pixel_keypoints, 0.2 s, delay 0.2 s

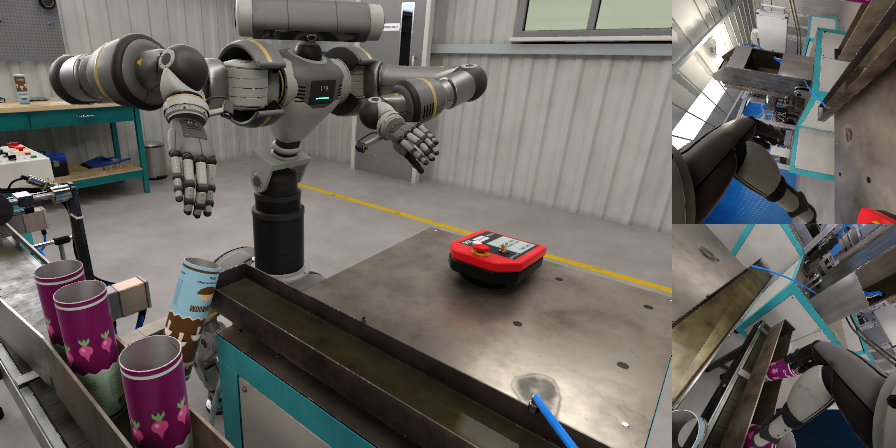R -213 -38 655, -23 93 28, 54 36 -76, 81, tips 13 -10 103, 18 89 104, 3 89 106, -11 90 102, -24 88 86. L 182 -124 914, 62 78 -11, 7 9 99, 81, tips 13 10 103, 18 -89 104, 3 -90 105, -11 -90 102, -24 -88 86. Camera 530, 2 -93 -35

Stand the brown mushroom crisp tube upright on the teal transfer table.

R380360560348456534383488565t500500501i500500500m500500500r500500500l501500500 L532370519576430490566415496
